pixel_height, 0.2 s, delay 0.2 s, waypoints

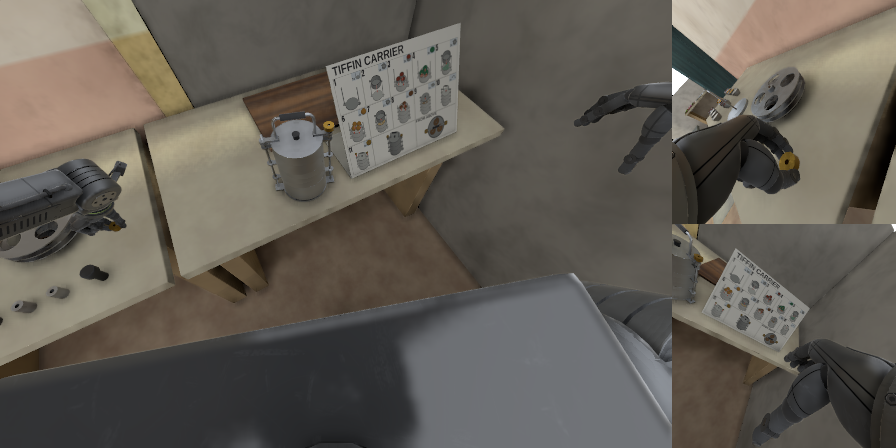R 411 279 285, 0 100 0, -17 0 98, 81, tips 13 -11 103, 18 89 104, 3 90 105, -11 90 102, -24 88 86. L -538 536 274, 0 100 0, 100 0 3, 18, tips 13 -24 104, 19 -55 105, 5 -55 105, -9 -36 47, -18 -35 43. Base. Camera 617, 0 89 46, 100 0 0

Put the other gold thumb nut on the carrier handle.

R603141337500500500500 L114224081499500501485t501487496i499507498m499509497r500501500l501501501 B478502526
